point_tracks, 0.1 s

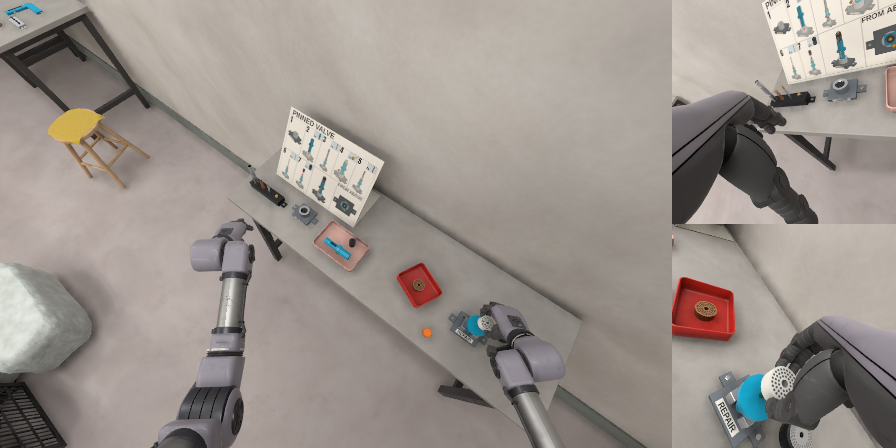R 443 292 849, 0 45 89, 14 -88 44, 34, tips 15 23 124, 23 71 125, 5 72 125, -12 43 55, -28 40 51. L -276 65 882, 0 45 89, 4 89 -45, 96, tips 15 12 123, 26 -105 124, 5 -106 125, -16 -106 122, -40 -102 103. Base. Camera 1034, 0 -45 -89
0: (507.4, 315.6, 0.742)
1: (486.4, 331.8, 0.837)
2: (484.7, 312.9, 0.861)
3: (0.015, 0.023, 0.124)
4: (0.023, 0.071, 0.125)
5: (0.005, 0.072, 0.125)
6: (-0.012, 0.043, 0.055)
7: (-0.028, 0.040, 0.051)
10: (232.0, 227.1, 0.775)
11: (242.4, 262.4, 0.856)
12: (246.4, 227.2, 0.908)
13: (0.015, 0.012, 0.123)
14: (0.026, -0.105, 0.124)
15: (0.005, -0.106, 0.125)
16: (-0.016, -0.106, 0.122)
17: (-0.040, -0.102, 0.103)
base: (0.000, 0.000, 0.000)

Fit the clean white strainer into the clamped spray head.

0: (504.5, 316.5, 0.755)
1: (483.9, 329.8, 0.853)
2: (482.8, 316.2, 0.871)
3: (0.016, 0.039, 0.120)
4: (0.022, 0.063, 0.123)
5: (0.005, 0.063, 0.122)
10: (232.0, 227.1, 0.775)
11: (242.5, 262.4, 0.856)
12: (246.5, 227.2, 0.908)
